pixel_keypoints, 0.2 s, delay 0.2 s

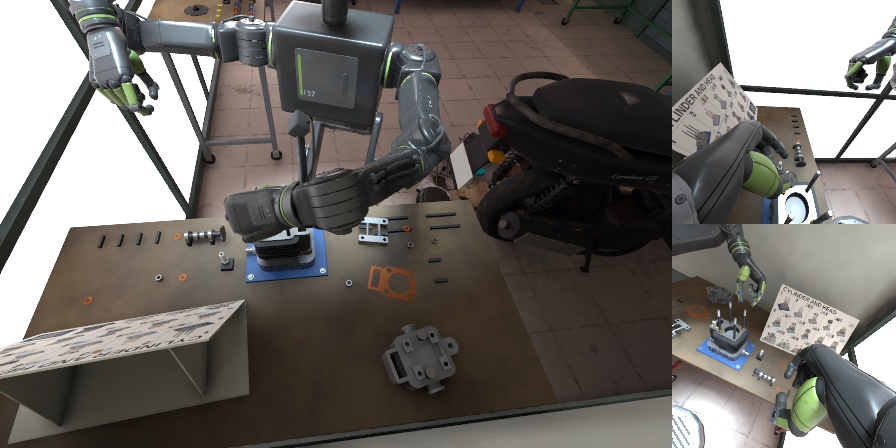R -360 -233 620, 22 51 83, 11 84 -54, 11, tips 18 28 106, 17 66 108, 6 44 74, -10 40 66, -22 39 60. L -150 -38 549, -26 -11 96, 94 -27 22, 11, tips 15 -29 125, 15 -65 125, 7 -44 74, -10 -40 66, -22 -39 59. Base. Camera 1498, 3 -55 -83

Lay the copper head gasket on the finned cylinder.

R269236500321316502318333497t500500500i500500500m500500500r500500500l500500499 L414472499428461503401472496t500517502i499481502m500501499r500500500l500500500 B500500500
